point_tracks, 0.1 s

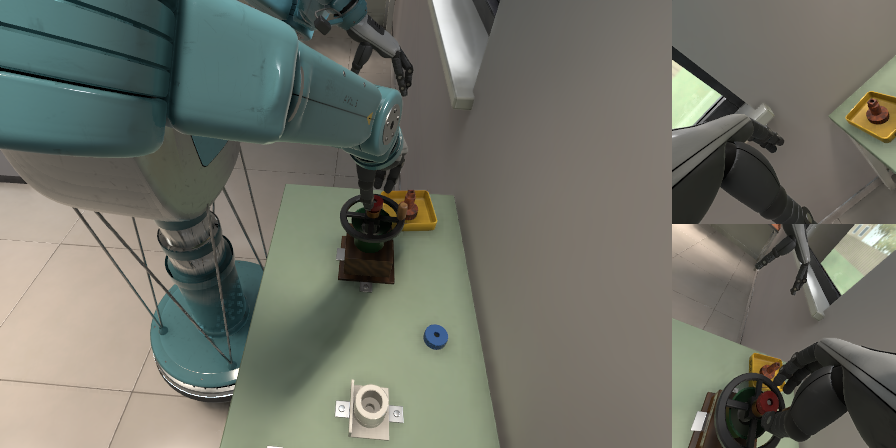R 63 -49 601, -2 67 74, 53 -62 58, 33, tips 15 23 124, 24 71 125, 6 71 125. L 84 -284 804, -2 67 74, -100 -7 3, 96, tips 15 12 123, 21 -106 124, 4 -106 125. Base. Camera 1387, 2 -67 -74
0: (384.5, 125.3, 0.512)
1: (367.2, 201.6, 0.585)
2: (383.2, 182.0, 0.616)
3: (0.015, 0.023, 0.124)
4: (0.024, 0.071, 0.125)
5: (0.006, 0.071, 0.125)
10: (381.5, 26.4, 0.715)
11: (347.4, 85.2, 0.806)
12: (403.0, 88.4, 0.802)
13: (0.015, 0.012, 0.123)
14: (0.021, -0.106, 0.124)
15: (0.004, -0.106, 0.125)
base: (0.000, 0.000, 0.000)

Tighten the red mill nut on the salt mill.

0: (384.2, 125.7, 0.513)
1: (370.0, 202.8, 0.585)
2: (380.2, 181.3, 0.619)
4: (0.024, 0.070, 0.125)
10: (381.6, 26.3, 0.714)
11: (347.5, 85.2, 0.805)
12: (403.2, 88.4, 0.801)
